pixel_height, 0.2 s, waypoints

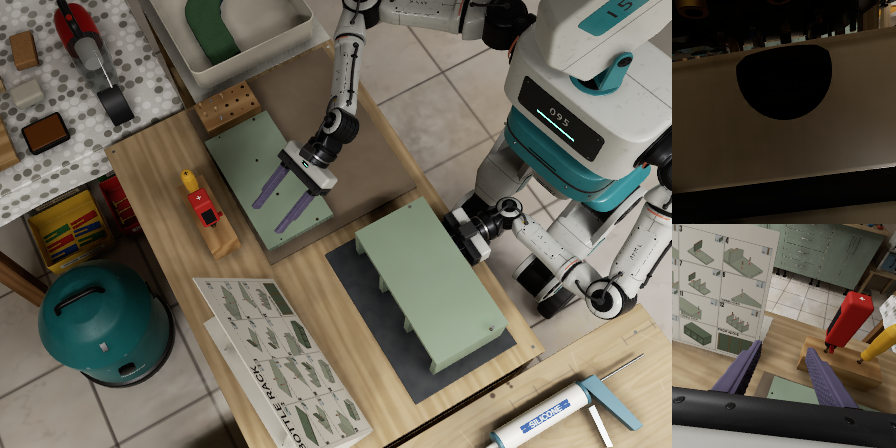R -216 1454 640, -63 56 -53, -66 -3 75, 67. L 105 1569 560, -87 0 -49, 49 0 -87, 16. Base. Camera 1628, -4 92 39, 100 5 0

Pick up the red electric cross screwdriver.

R246203175495514502500 L413264060500500500484
